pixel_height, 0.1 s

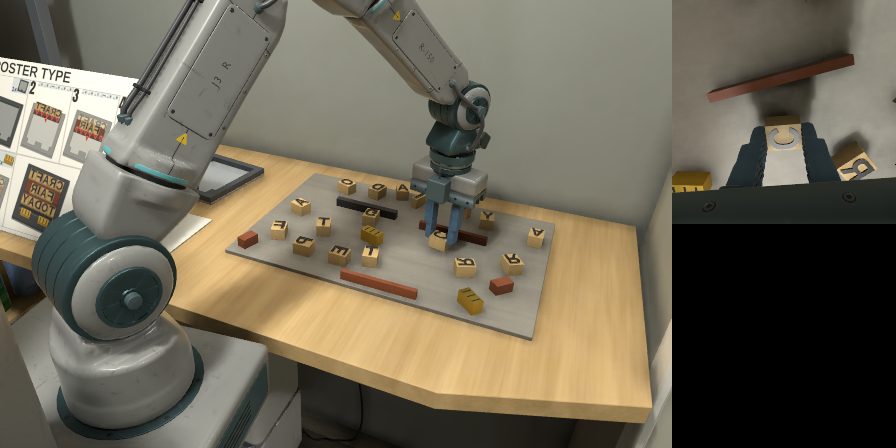R 184 464 761, 0 100 0, 79 0 -61, 29. Base. Camera 503, 1 51 86, 100 -2 0

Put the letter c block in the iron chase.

R441223056500500500496 B500500500
